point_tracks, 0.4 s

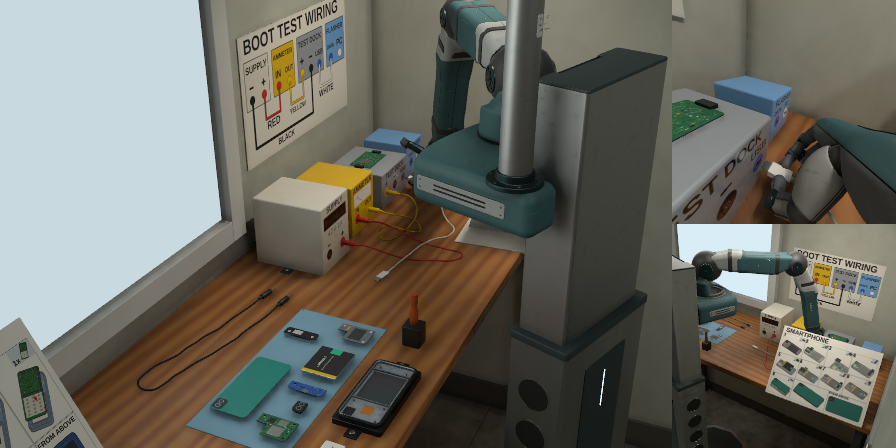R 203 -111 2233, -43 65 63, 42 -47 77, 4, tips 19 32 107, 18 58 109, 6 45 62. Base. Camera 1755, -4 -89 -45
0: (436.2, 148.1, 2.158)
1: (411.3, 182.4, 2.224)
2: (414.5, 178.3, 2.243)
3: (0.019, 0.032, 0.107)
4: (0.018, 0.058, 0.109)
5: (0.006, 0.045, 0.062)
base: (0.000, 0.000, 0.000)

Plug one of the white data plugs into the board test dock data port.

0: (434.0, 149.3, 2.161)
1: (408.6, 181.9, 2.230)
2: (411.3, 178.5, 2.245)
3: (0.018, 0.039, 0.103)
4: (0.020, 0.048, 0.104)
5: (0.006, 0.045, 0.063)
